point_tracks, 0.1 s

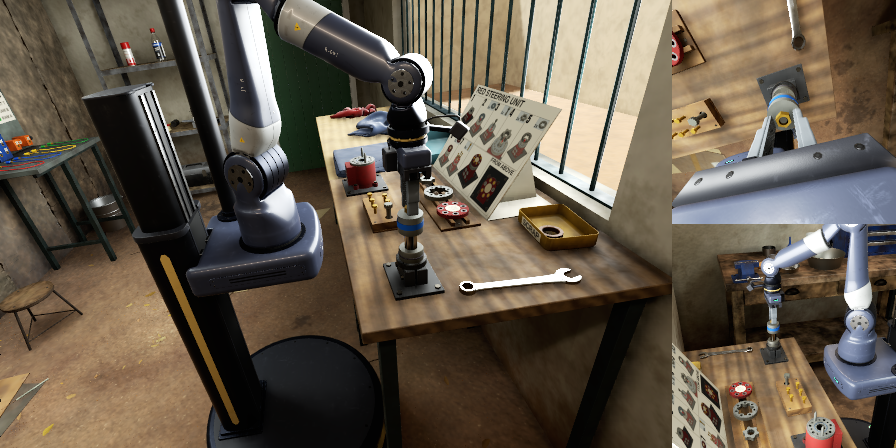R 140 -37 675, 12 86 49, 9 48 -87, 28. Base. Camera 491, -12 -87 -48
0: (407.5, 141.7, 0.616)
1: (405.7, 198.0, 0.696)
2: (412.5, 209.1, 0.654)
base: (0.000, 0.000, 0.000)

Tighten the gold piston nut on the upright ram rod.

0: (407.6, 141.7, 0.617)
1: (405.6, 198.0, 0.696)
2: (412.5, 209.0, 0.654)
